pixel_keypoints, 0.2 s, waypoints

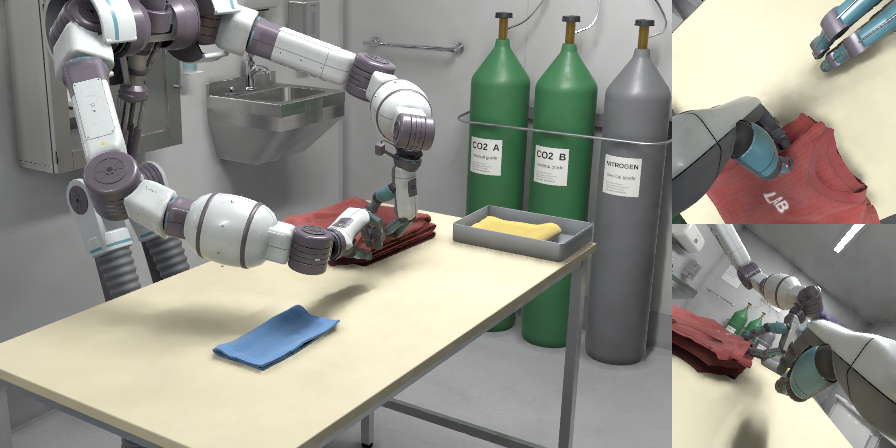R 72 53 2135, 43 47 77, 39 -86 31, 7, tips 21 44 153, 30 72 155, 6 72 155. L 90 -2 2307, -62 48 62, -52 -84 14, 14, tips 22 -40 154, 30 -74 155, 5 -75 155. Base. Camera 764, 0 -96 -29

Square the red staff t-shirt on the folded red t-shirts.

R508496500528544500534524501t500500500i500499499m500500500 L570463500534494499540506500t500495500i500506500m500506500 B500500500
